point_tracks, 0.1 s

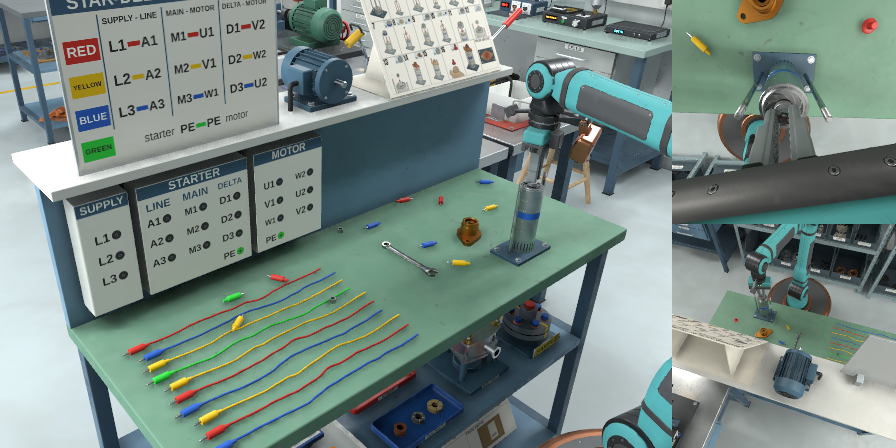R 453 -112 1474, -2 87 49, 57 -39 72, 12. Base. Camera 811, 2 -87 -48
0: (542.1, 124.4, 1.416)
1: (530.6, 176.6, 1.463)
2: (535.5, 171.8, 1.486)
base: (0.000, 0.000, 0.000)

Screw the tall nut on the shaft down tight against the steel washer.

0: (541.9, 123.9, 1.416)
1: (530.6, 177.5, 1.456)
2: (535.2, 170.0, 1.492)
